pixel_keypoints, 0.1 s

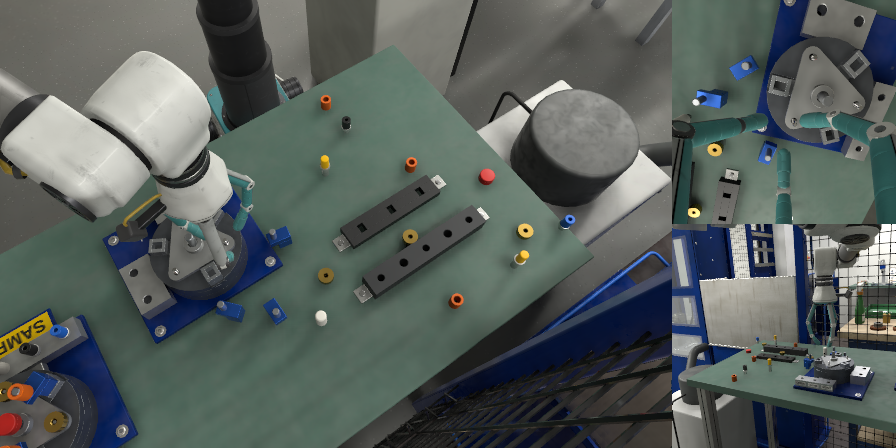R -157 19 675, 0 39 92, -32 -87 37, 39, tips 0 -26 199, 22 13 199, -22 13 199. Base. Camera 742, -1 -41 -91

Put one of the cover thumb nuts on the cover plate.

R405479518431552519409512511t500500500i500500500m500500500
